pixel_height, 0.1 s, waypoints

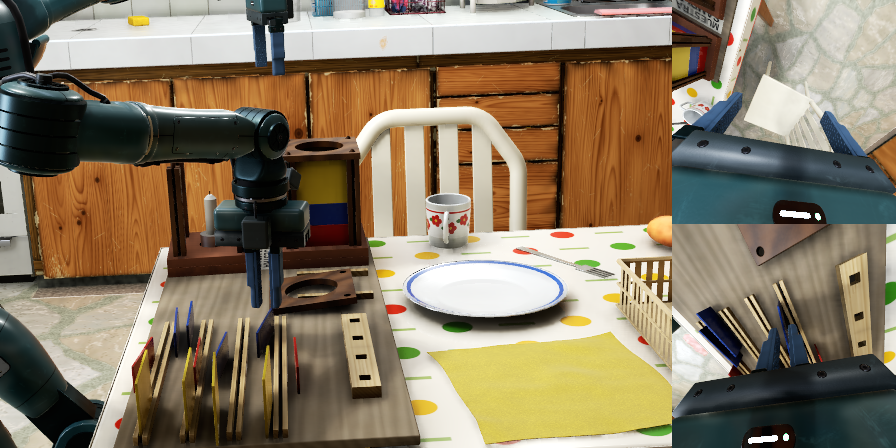R -103 461 1228, 0 100 0, 99 0 -14, 13. L -125 253 1836, 1 100 0, -31 0 95, 110. Base. Camera 532, -1 29 96, 100 3 0

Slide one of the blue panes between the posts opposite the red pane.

R266303061 L268063279 B500500500
